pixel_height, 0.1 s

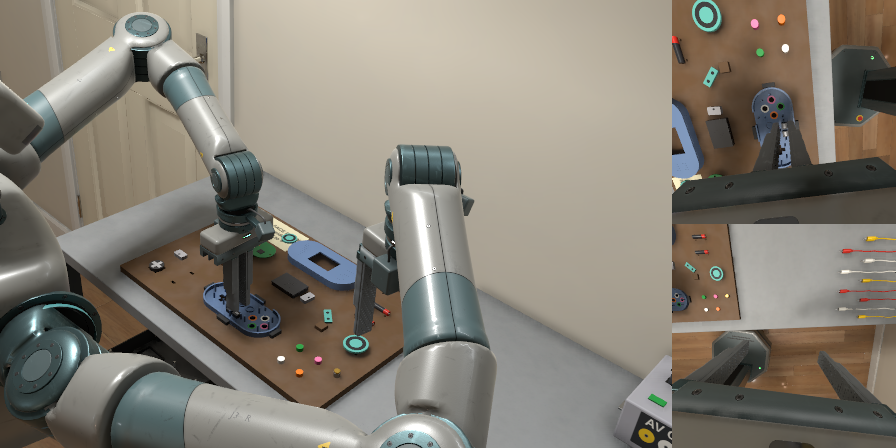R 120 668 745, 0 100 0, 59 0 -81, 128. L -120 889 1119, 1 100 -1, -68 0 -73, 15. Base. Camera 945, 3 54 84, 100 -6 0

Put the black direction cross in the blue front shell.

R395354278500500500500 L222287062492500492500 B500500500
